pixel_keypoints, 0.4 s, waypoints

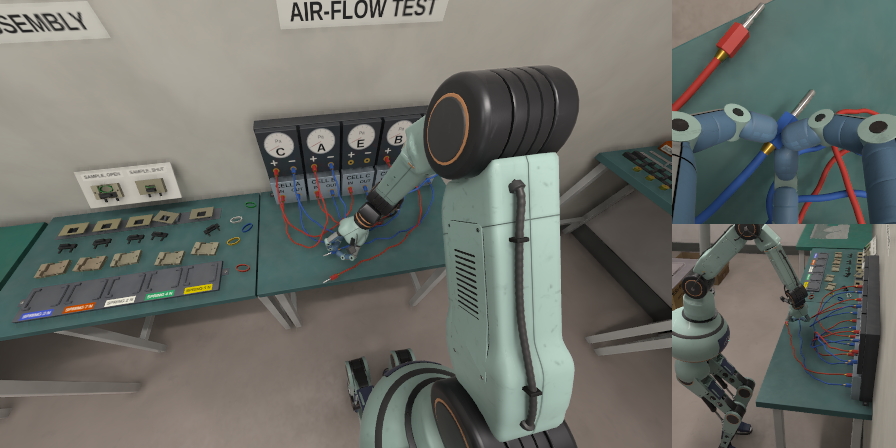R -5 87 727, -52 62 58, -64 -74 22, 8, tips 0 -14 133, 6 4 129, -12 8 133. Base. Head -10 54. Camera 693, 0 -59 -81

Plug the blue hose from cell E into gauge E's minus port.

R520489457505526485502520485t500506497i498499499m507494495 B500500500 E499499
